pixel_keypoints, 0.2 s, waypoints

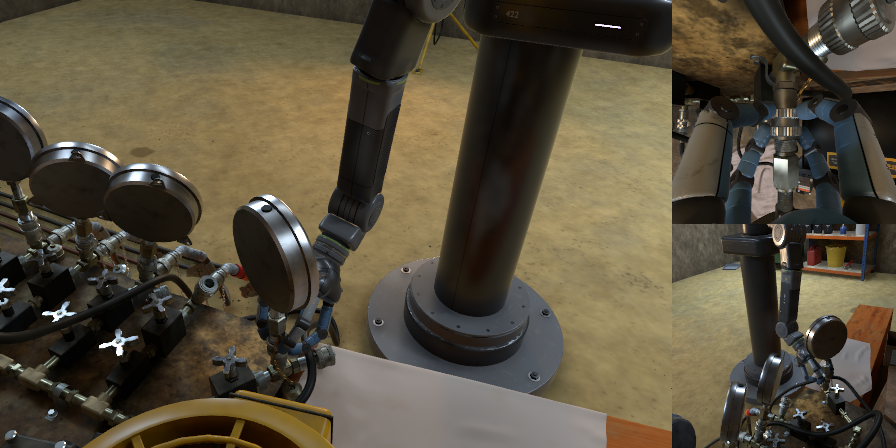R -90 183 814, -49 85 -18, 34 0 -94, 34, tips 0 -23 145, 25 3 144, 3 27 147, -21 -6 144. Camera 993, 2 -81 -59

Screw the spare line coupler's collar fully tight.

R496591471444667489443677503t500526485i464497478m497460473r533506478
